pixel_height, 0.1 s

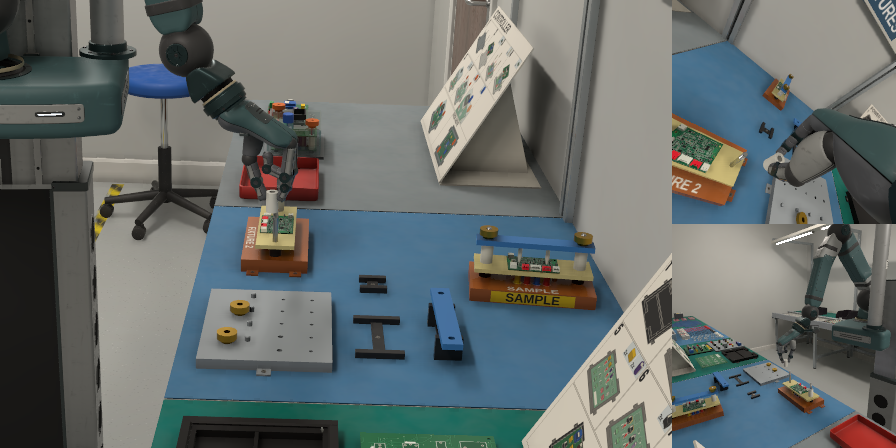R -69 544 1528, 6 100 -2, 97 -6 -23, 5, tips 15 32 124, 16 59 126, 7 45 63. Base. Camera 679, 1 36 93, 100 -4 0

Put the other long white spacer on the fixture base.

R275182137501492500495t501512496i502489496m500500500 B500500500
